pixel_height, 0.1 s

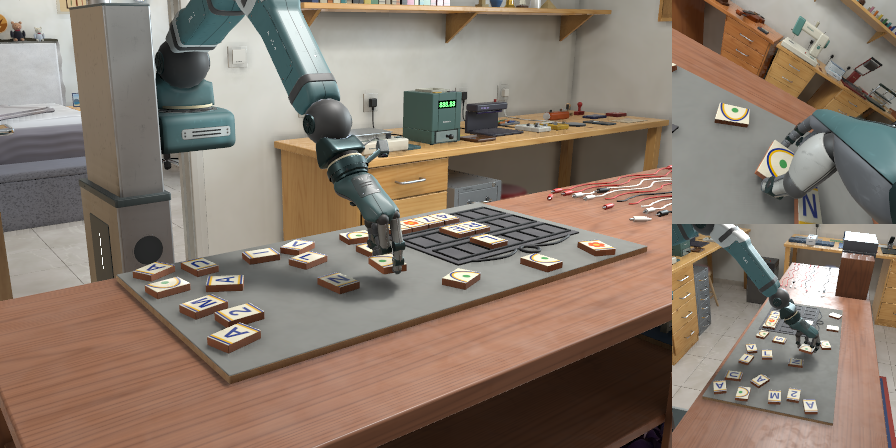R 77 333 990, 17 98 7, 37 0 -93, 34, tips 15 13 124, 15 78 125, 6 45 64. Base. Camera 384, 0 27 96, 100 1 0

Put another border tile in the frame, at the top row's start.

R413248061500497496485t501522497i502480496m500500500 B500500500
